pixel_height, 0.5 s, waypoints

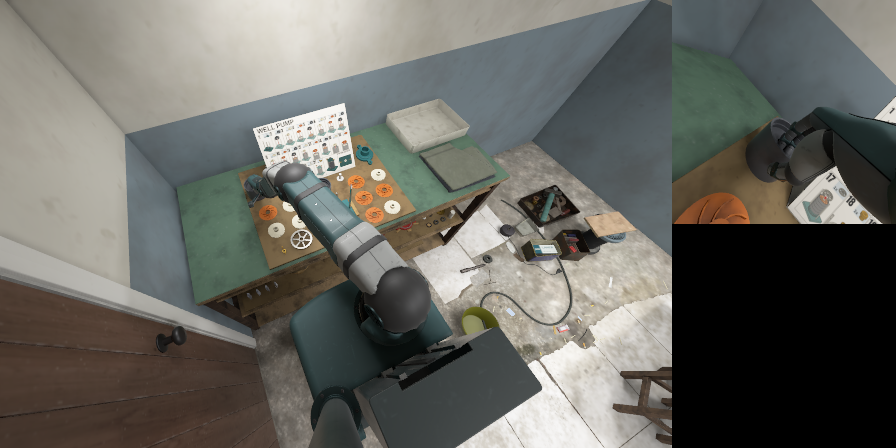R -351 906 699, -14 97 19, -59 -24 77, 20, tips 15 29 124, 21 64 125, 4 64 125. Base. Head -24 60. Camera 983, 0 86 50, 100 0 0

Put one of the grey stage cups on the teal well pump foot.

R257190077500500500487t500508500i500493500m500493500 B500500500
